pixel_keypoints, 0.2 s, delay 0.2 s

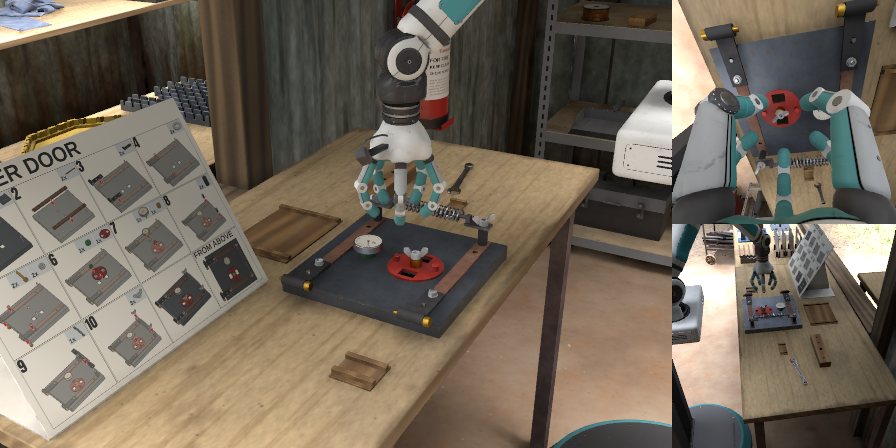R 106 -31 1288, 2 90 44, 7 -44 89, 70, tips 0 -43 147, 41 -13 147, 25 35 146, -26 35 146, -41 -13 146. Base. Camera 704, -3 -90 -44

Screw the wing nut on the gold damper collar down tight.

R547326467547448470547417468t500500500i500500500m500500500r500500500l500500500 B500500500
